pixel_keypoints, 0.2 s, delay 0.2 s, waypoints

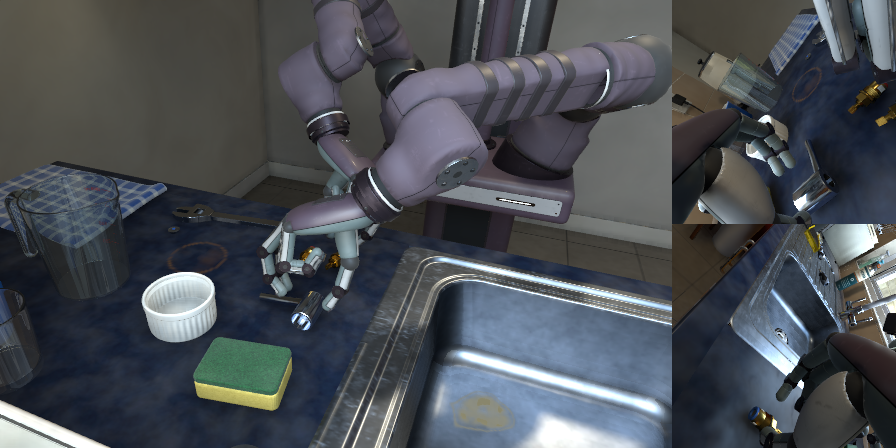R 13 17 739, -20 95 22, 84 28 -47, 16, tips 15 19 139, 15 65 140, 6 35 80, -9 32 70, -22 32 63. L -37 87 609, -24 92 32, 92 31 -23, 46, tips 15 -11 139, 24 -73 140, 6 -72 140, -9 -32 70, -22 -32 62. Camera 433, 1 -86 -50

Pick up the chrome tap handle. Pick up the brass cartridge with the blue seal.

R523427514497534514516544514t500501500i500500500m500500500r500499500l500500500 L491500519491640519448615517t500500500i500500500m500501500r500500500l500500501
